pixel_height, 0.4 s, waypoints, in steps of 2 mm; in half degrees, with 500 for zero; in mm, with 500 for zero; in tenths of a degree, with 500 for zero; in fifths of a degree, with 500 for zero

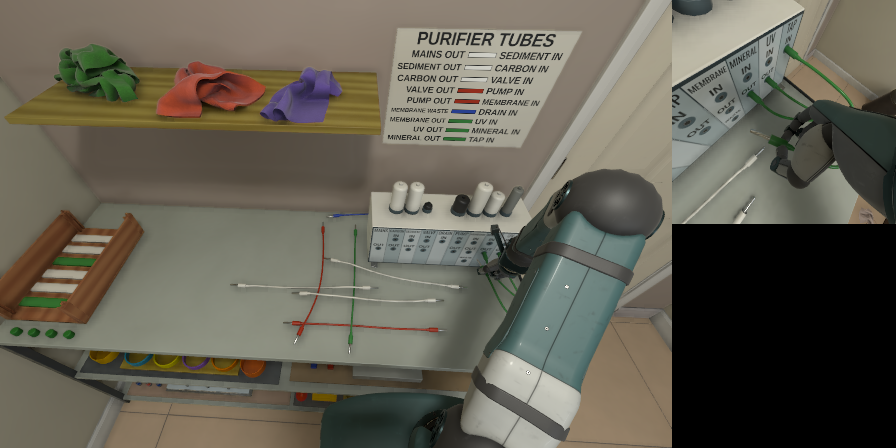R 446 788 500, -45 86 23, 89 44 13, 1, tips 18 36 105, 20 58 107, 6 45 62. Base. Head 2 48. Camera 1710, 0 74 67, 100 0 0

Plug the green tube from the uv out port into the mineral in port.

R491263462490515511499t503521486i503480487m500499499 B500500500
